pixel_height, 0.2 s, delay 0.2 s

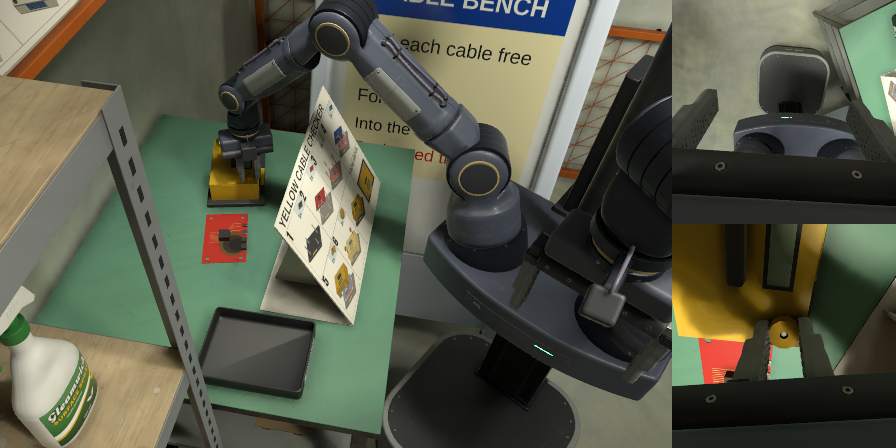R -165 906 969, 0 100 0, 96 0 27, 23. L 252 477 299, 0 100 0, -75 0 66, 110. Base. Camera 987, 3 74 67, 100 -4 0

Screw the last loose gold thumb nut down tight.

R248173080501602499477 L574330510 B500500500
